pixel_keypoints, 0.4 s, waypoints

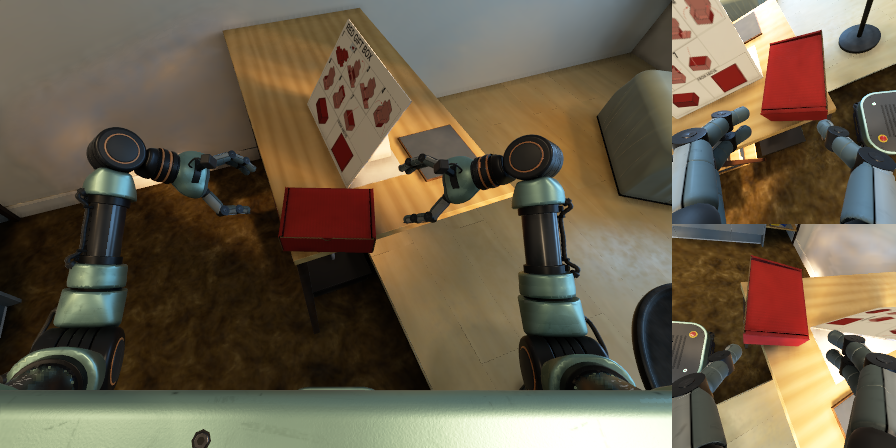R 157 -66 660, -66 15 73, 2 -98 22, 95, tips 0 -57 145, 12 56 147, -12 56 146. L -197 -76 667, 67 16 73, 0 98 -22, 74, tips 0 46 146, 12 -46 147, -12 -45 147. Base. Head 0 57. Camera 1531, 0 -54 -84

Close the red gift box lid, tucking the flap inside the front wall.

done
